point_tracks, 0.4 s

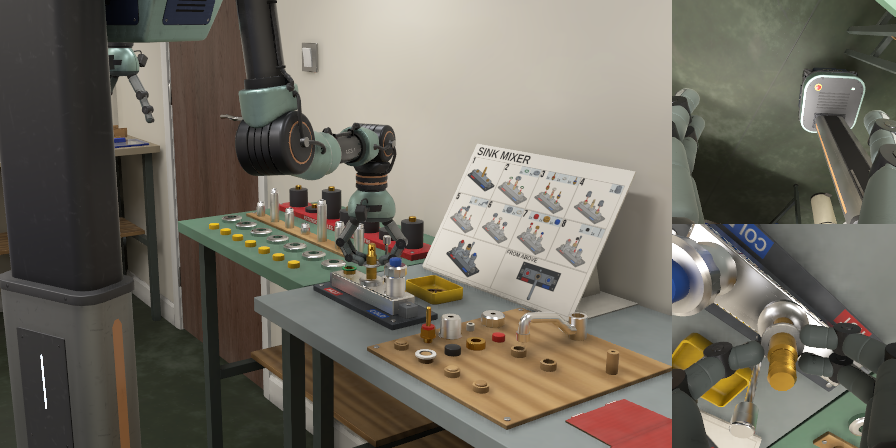R 68 77 1595, 1 97 24, -97 -5 25, 25, tips 0 -23 130, 12 19 131, -12 18 130. L -474 -245 1865, 0 97 24, 87 12 -48, 126, tips 0 75 145, 12 -74 147, -12 -74 147. Base. Camera 531, 0 -97 -24
0: (370.6, 201.9, 1.567)
1: (381.9, 264.0, 1.590)
2: (359.1, 262.4, 1.601)
3: (0.000, -0.023, 0.130)
4: (0.012, 0.019, 0.131)
5: (-0.012, 0.018, 0.130)
10: (119.7, 59.0, 1.837)
11: (147.8, 115.3, 1.830)
12: (99.3, 111.8, 1.901)
13: (0.000, 0.075, 0.145)
14: (0.012, -0.074, 0.147)
15: (-0.012, -0.074, 0.147)
base: (0.000, 0.000, 0.000)

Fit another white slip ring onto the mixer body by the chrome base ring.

0: (370.3, 215.1, 1.573)
1: (377.7, 276.3, 1.598)
2: (362.8, 275.3, 1.605)
3: (0.000, -0.014, 0.125)
4: (0.012, 0.011, 0.128)
5: (-0.012, 0.013, 0.128)
10: (119.7, 58.9, 1.837)
11: (147.9, 115.3, 1.830)
12: (99.3, 111.8, 1.901)
